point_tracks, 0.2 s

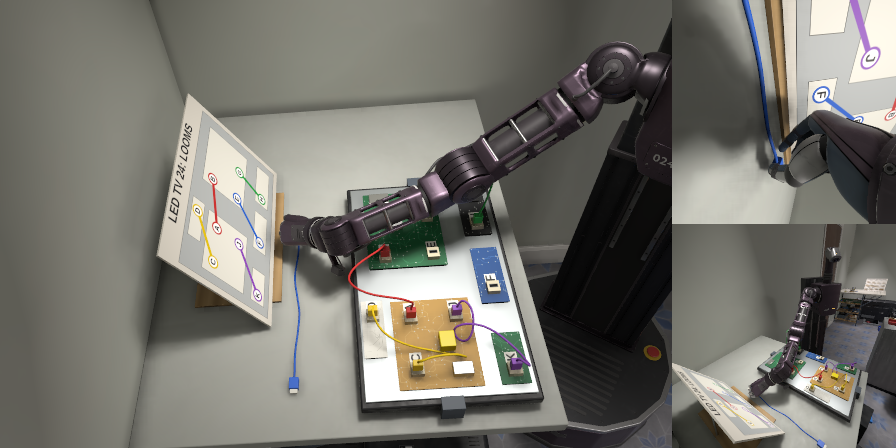R -84 18 1311, 3 -13 99, -100 5 4, 9, tips 13 24 104, 13 55 105, 5 36 63, -8 34 55, -18 33 50. Base. Camera 1040, -6 -62 -78
0: (291.5, 239.5, 1.192)
1: (303.8, 230.8, 1.311)
2: (290.7, 231.5, 1.312)
3: (0.013, 0.024, 0.104)
4: (0.013, 0.055, 0.105)
5: (0.005, 0.036, 0.063)
6: (-0.008, 0.034, 0.055)
7: (-0.018, 0.033, 0.050)
base: (0.000, 0.000, 0.000)

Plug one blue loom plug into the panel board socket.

0: (291.6, 239.4, 1.195)
1: (303.8, 230.8, 1.314)
2: (290.7, 231.5, 1.315)
7: (-0.017, 0.033, 0.050)
